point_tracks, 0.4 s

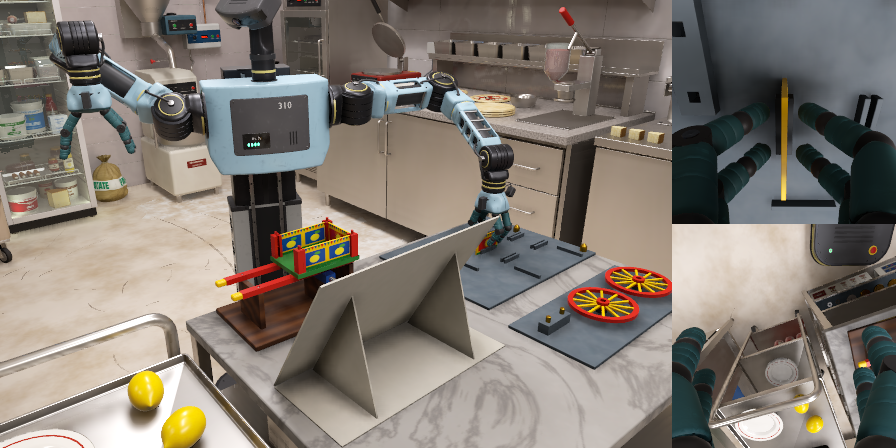R -502 -160 1190, 2 93 37, 96 -12 25, 112, tips 19 -66 131, 19 66 131, -19 66 131, -19 -66 131. L 410 36 1511, 2 93 37, 62 28 -74, 20, tips 19 18 131, 19 -18 131, -19 -18 131, -19 18 131. Base. Camera 645, -2 -93 -37
0: (86.7, 89.5, 1.146)
1: (63.5, 150.1, 1.174)
2: (130.0, 144.5, 1.207)
3: (0.019, -0.066, 0.131)
4: (0.019, 0.066, 0.131)
5: (-0.019, 0.066, 0.131)
6: (-0.019, -0.066, 0.131)
10: (491.6, 194.1, 1.467)
11: (494.0, 238.8, 1.496)
12: (481.8, 234.3, 1.526)
13: (0.019, 0.018, 0.131)
14: (0.019, -0.018, 0.131)
15: (-0.019, -0.018, 0.131)
16: (-0.019, 0.018, 0.131)
base: (0.000, 0.000, 0.000)

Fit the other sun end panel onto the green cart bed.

0: (86.6, 89.5, 1.145)
1: (63.6, 150.2, 1.174)
2: (130.1, 144.5, 1.206)
10: (491.5, 194.4, 1.467)
11: (492.4, 238.4, 1.500)
12: (483.5, 235.2, 1.522)
13: (0.019, 0.013, 0.131)
14: (0.019, -0.012, 0.131)
15: (-0.019, -0.012, 0.131)
16: (-0.019, 0.014, 0.132)
